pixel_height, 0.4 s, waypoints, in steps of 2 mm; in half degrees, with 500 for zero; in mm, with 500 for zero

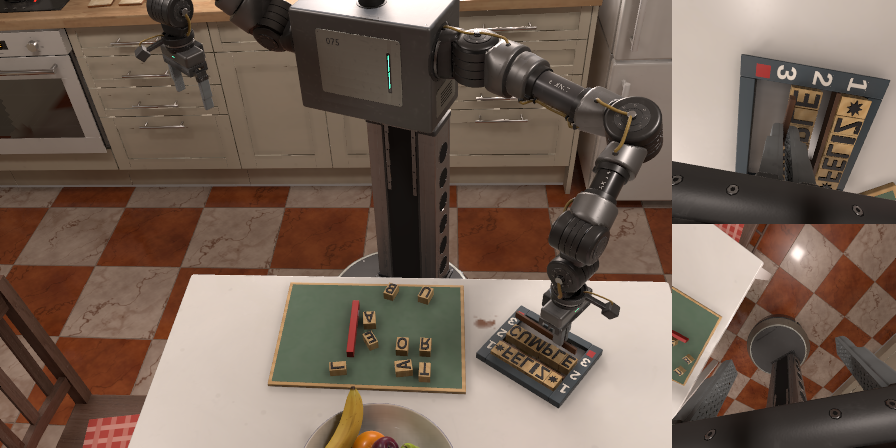R -407 807 1384, 0 100 0, -66 0 75, 110. L 348 1188 928, 0 100 0, -74 0 -68, 5. Camera 1999, -7 66 74, 99 10 0

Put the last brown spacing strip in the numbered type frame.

R193093596 L564337404500493500496
